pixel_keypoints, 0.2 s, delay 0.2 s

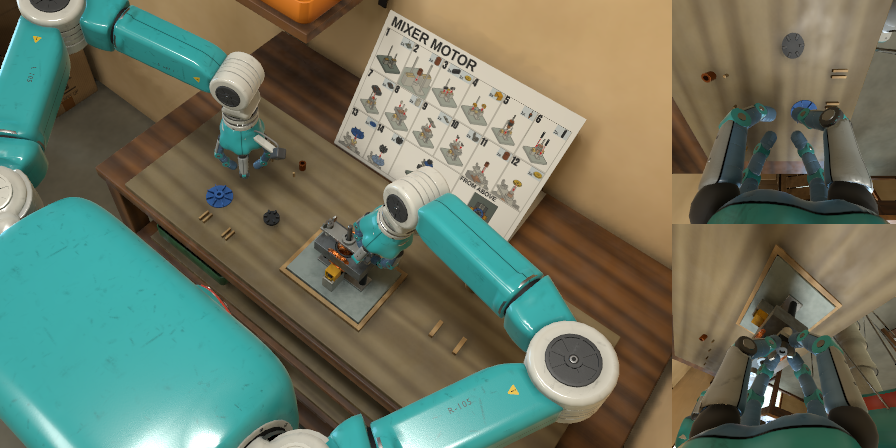R 55 44 1026, -25 37 89, -73 53 -43, 15, tips 0 -14 124, 16 0 124, 0 15 123, -16 0 124. L -169 -112 1152, -7 52 85, 8 85 -52, 29, tips 0 21 123, 21 0 123, 0 -21 124, -21 0 123. Base. Camera 1034, 6 -54 -84

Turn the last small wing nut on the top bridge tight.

R556497500541542494524534505t500501499i499500499m500496499r511500499 L405345500409423501409395499i500500500m500500500r499500500
